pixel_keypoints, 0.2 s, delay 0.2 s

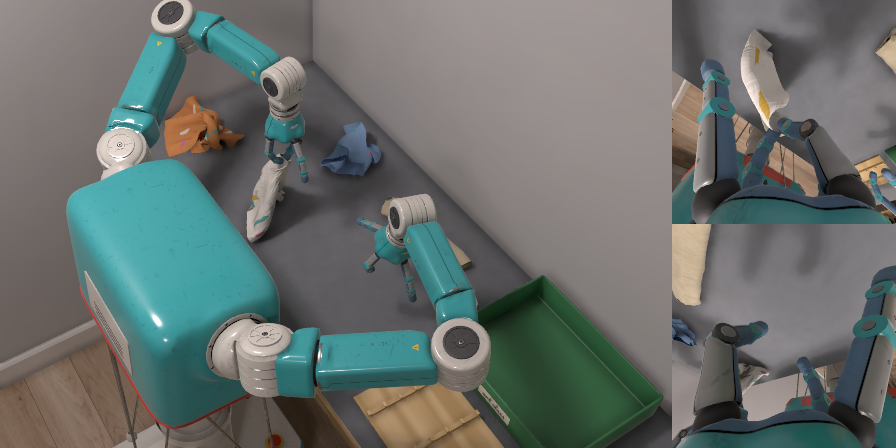R 99 75 1711, -19 43 88, -83 42 -38, 50, tips 0 -32 123, 96 0 108, 0 32 123, -95 0 110. L -107 -144 1815, -2 65 76, 84 -40 37, 0, tips 0 -1 121, 81 0 120, 0 -14 122, -75 0 122. Base. Camera 1484, 2 -65 -76

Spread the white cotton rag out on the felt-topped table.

R569529503563539506533564505i500500500m500500500r498500499 L460304467465368469457373469t500487490i504500497m500522487r500500500 B500500500
